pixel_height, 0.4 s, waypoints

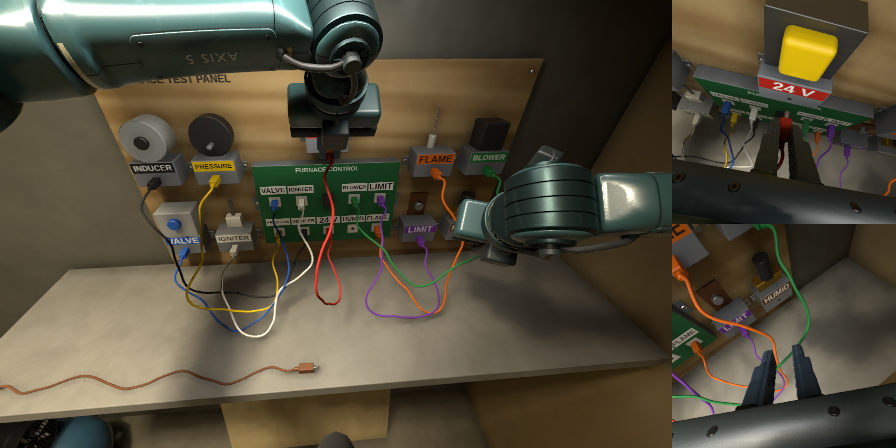R 235 272 339, 25 71 66, 93 1 -37, 20. L -10 157 426, -7 76 64, 100 2 9, 12. Base. Head 0 35. Camera 479, 0 58 81, 100 0 0

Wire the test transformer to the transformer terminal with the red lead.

R482238207 L327145322500500500488
